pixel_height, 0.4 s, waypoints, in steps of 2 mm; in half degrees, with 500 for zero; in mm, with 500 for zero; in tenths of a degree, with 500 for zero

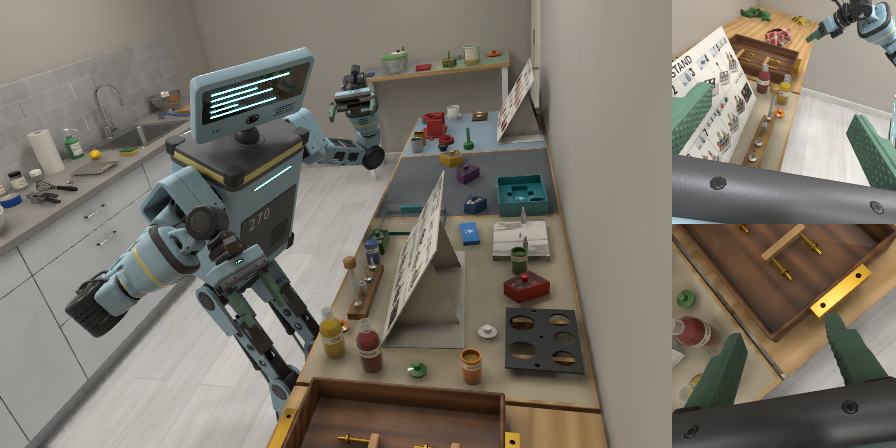R -242 573 804, 43 78 -45, -71 -1 -70, 64. L -24 404 1483, -12 20 -97, -99 2 13, 110. Base. Camera 1682, -8 45 89, 98 17 0

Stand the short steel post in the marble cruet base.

R264309555 L368121627514500498462 B500500500
